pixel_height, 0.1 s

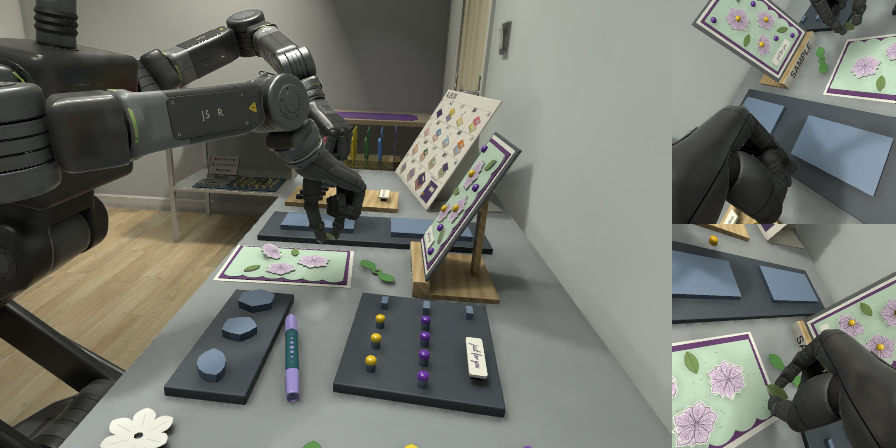R -3 251 698, 0 100 0, 80 0 60, 3, tips 15 33 124, 16 58 126, 7 44 67, -10 41 60, -21 40 54. L -16 212 963, 0 100 -1, -74 0 67, 0, tips 21 -44 80, 18 -46 124, 7 -44 75, -10 -40 66, -22 -39 60. Base. Camera 325, 1 32 95, 100 -3 0

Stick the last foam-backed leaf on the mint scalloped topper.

R329235068500500500497t500507499i501494498m500500500r500500500l501500500 L324168113500500500500t500499500i500498501m500500500r500500500l500500500 B500500500
